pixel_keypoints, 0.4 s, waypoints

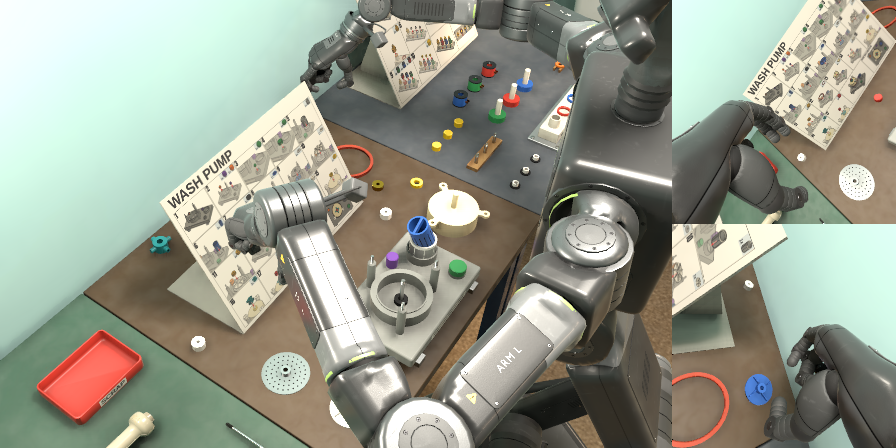R -18 -294 1580, -1 70 72, -97 16 -16, 23, tips 16 20 106, 17 74 107, 6 43 74, -10 40 66, -22 40 60. L -94 49 1037, -1 69 73, 49 63 -59, 62, tips 15 -8 124, 24 -85 125, 6 -86 125, -10 -40 66, -21 -39 59. Base. Camera 1927, 1 -69 -72

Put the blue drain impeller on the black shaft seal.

R469262544478328540462329544t500500500i500500500m500500499r500500500l500500500 L430462500447580499422521501t500500500i500500500m500500500r500500500l500500500 B500500500
